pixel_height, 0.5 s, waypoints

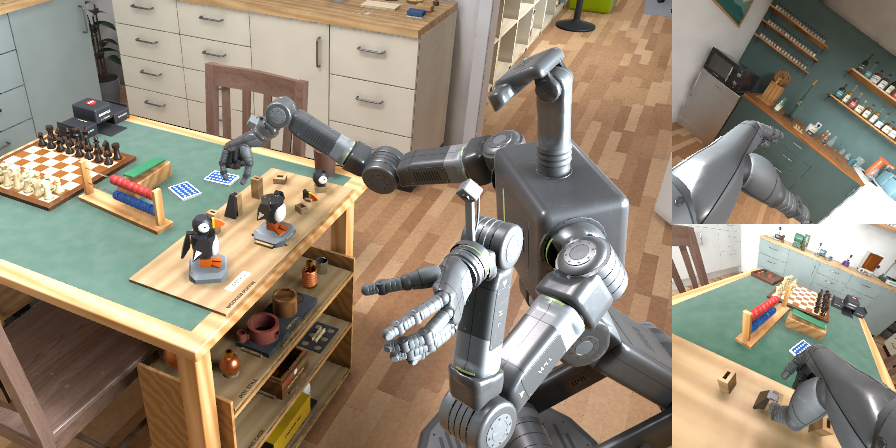R -259 873 1614, -14 94 -30, -89 1 45, 24, tips 15 20 124, 15 74 125, 6 44 74, -10 40 66, -22 39 60. L 65 567 690, -95 22 -22, -19 13 97, 96, tips 15 12 123, 21 -106 124, 4 -106 125, -13 -107 122, -28 -104 102. Base. Camera 1295, 1 53 85, 100 -1 0

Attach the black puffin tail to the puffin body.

R232180412501501501501t500500500i500500500m500500500r500500500l501500500 L380311728500500500500 B500500500
